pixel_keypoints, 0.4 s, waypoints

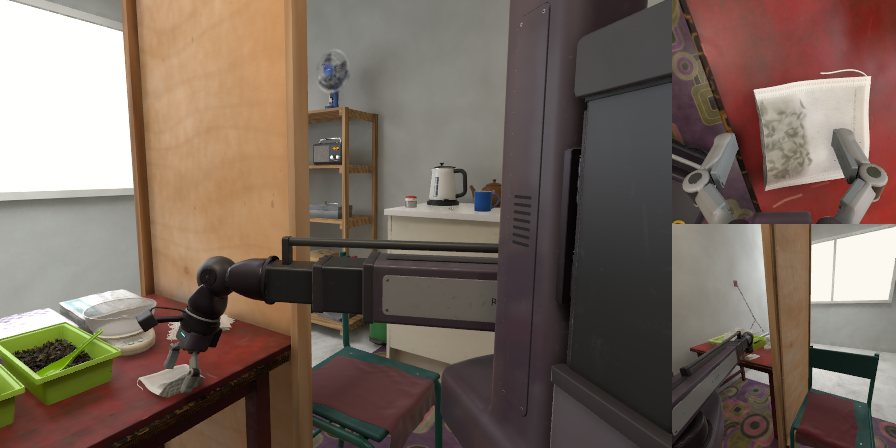R -281 274 705, -38 93 -2, -65 -25 72, 70. Camera 375, -1 -99 -12

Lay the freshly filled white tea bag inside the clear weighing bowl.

R366635499346741520336719479
